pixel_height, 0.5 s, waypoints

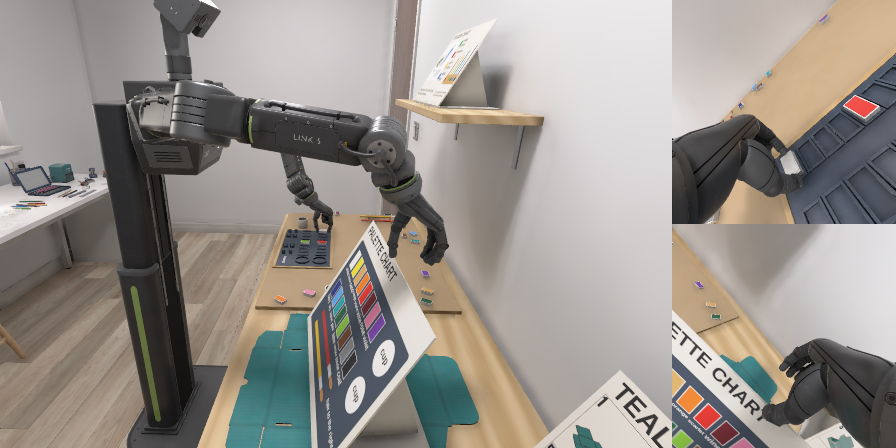R 135 273 583, -16 99 1, 97 15 20, 47, tips 13 9 104, 18 69 105, 3 69 105, -11 69 102, -23 71 91. L -31 531 1326, 0 100 0, -100 0 2, 17, tips 13 -17 105, 13 -55 105, 6 -37 53, -8 -35 47, -18 -35 43. Base. Camera 563, 1 36 93, 100 -3 0

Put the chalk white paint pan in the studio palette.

R409252290500500500499t500500500i500500500m500500500r500501500l500500500 L323229032500500500508t500506500i500491500m500500502r500500501l500500500 B500500500
